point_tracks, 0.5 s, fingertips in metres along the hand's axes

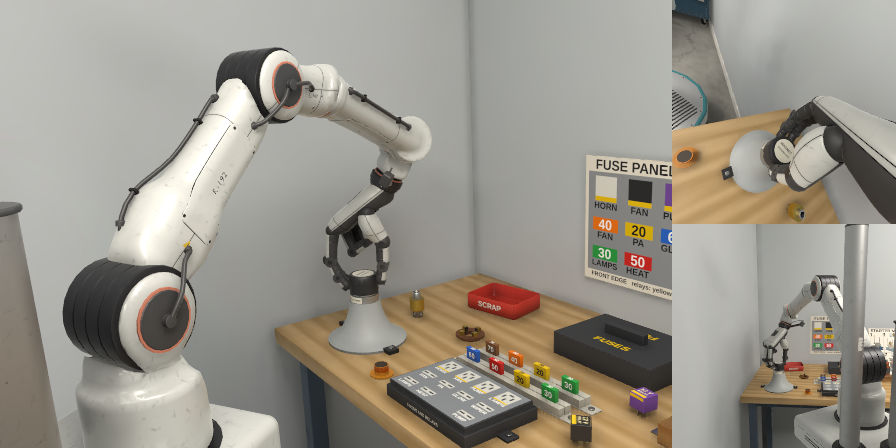R 56 109 1305, 21 96 17, -91 13 39, 50, tips 21 31 177, 34 102 178, 9 103 178, -15 61 80, -31 60 73. Base. Camera 536, -7 -97 -22
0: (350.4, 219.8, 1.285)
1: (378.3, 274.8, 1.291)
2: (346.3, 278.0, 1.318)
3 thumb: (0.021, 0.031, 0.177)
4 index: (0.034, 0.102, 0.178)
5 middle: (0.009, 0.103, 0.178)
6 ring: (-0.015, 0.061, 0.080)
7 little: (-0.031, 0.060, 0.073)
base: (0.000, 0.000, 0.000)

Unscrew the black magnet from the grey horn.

0: (350.0, 217.4, 1.289)
1: (378.1, 273.1, 1.286)
2: (346.0, 275.5, 1.324)
3 thumb: (0.021, 0.028, 0.177)
4 index: (0.034, 0.105, 0.178)
5 middle: (0.009, 0.106, 0.178)
6 ring: (-0.015, 0.061, 0.079)
